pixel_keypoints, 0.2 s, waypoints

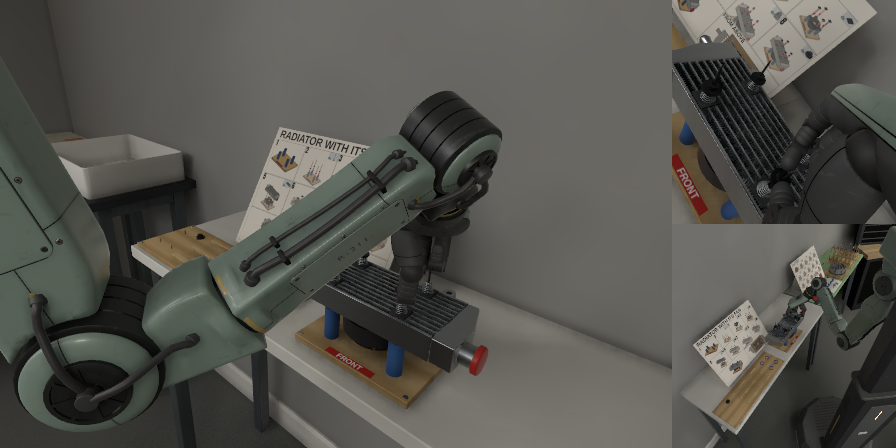R 96 93 574, -5 92 38, 23 -36 90, 5, tips 22 38 129, 24 71 131, 8 53 78, -13 51 69. Base. Camera 445, 4 -92 -39

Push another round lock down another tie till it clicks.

R579492510567618514569607505t501512494i502488494m500500499r500500500 B500500500
